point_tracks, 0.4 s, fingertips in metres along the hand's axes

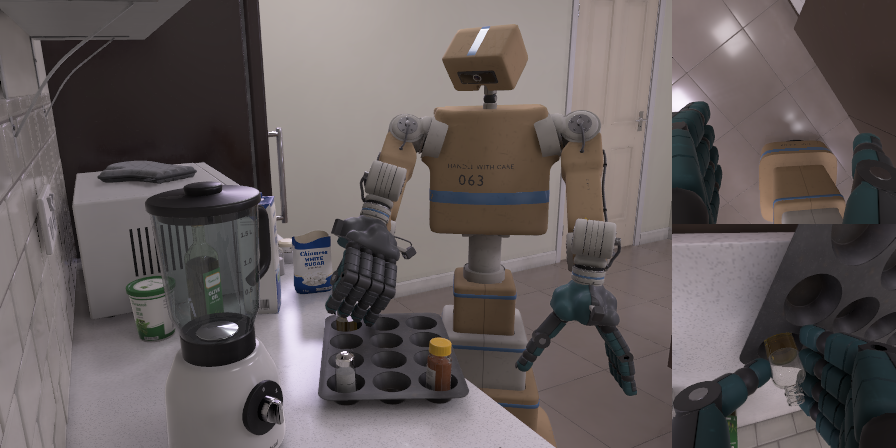R 21 160 1074, -31 94 -18, 41 -4 -91, 29, tips 0 -27 178, 43 28 184, 14 28 184, -14 28 184, -43 28 184. L 482 290 1102, -7 98 16, -98 -10 18, 156, tips 0 97 180, 43 -93 183, 14 -93 183, -14 -93 183, -43 -93 183. Camera 1409, -4 -97 -26
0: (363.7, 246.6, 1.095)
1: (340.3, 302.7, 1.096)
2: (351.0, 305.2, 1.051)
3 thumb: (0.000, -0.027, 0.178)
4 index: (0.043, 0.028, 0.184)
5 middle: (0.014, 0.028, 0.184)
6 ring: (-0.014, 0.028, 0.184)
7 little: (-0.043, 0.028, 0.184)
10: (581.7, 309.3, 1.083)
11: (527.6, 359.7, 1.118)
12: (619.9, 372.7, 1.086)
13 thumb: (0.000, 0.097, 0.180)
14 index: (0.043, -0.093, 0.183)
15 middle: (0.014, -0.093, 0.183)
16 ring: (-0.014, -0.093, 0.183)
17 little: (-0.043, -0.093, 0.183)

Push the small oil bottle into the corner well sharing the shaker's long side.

0: (363.8, 247.0, 1.098)
1: (342.1, 303.4, 1.092)
2: (349.5, 305.1, 1.061)
3 thumb: (0.000, -0.003, 0.169)
4 index: (0.043, 0.013, 0.179)
5 middle: (0.014, 0.013, 0.179)
6 ring: (-0.014, 0.013, 0.179)
7 little: (-0.043, 0.013, 0.179)
10: (581.8, 308.6, 1.084)
11: (527.7, 359.0, 1.119)
12: (619.8, 372.0, 1.087)
